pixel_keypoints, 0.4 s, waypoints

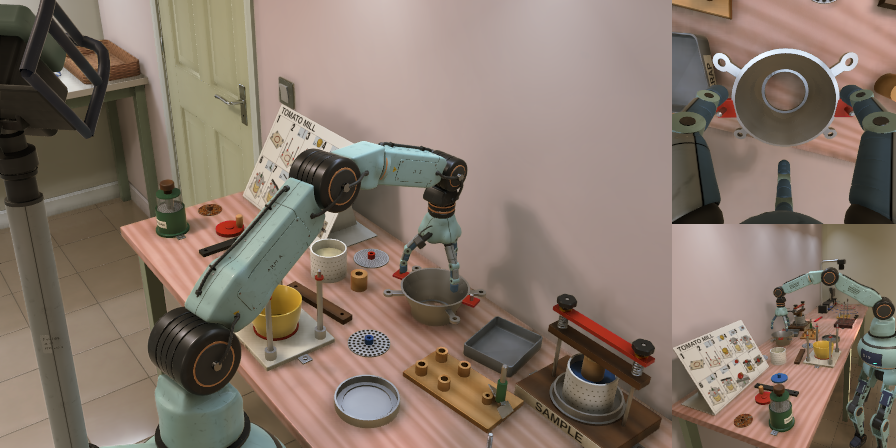R 233 105 1684, 0 87 49, -40 -45 80, 135, tips 0 -75 147, 65 38 146, -66 38 147. Base. Camera 1043, 0 -87 -49

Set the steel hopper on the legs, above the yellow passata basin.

R602499500618593498582541502t500467481i530517482m470517482 B500500500
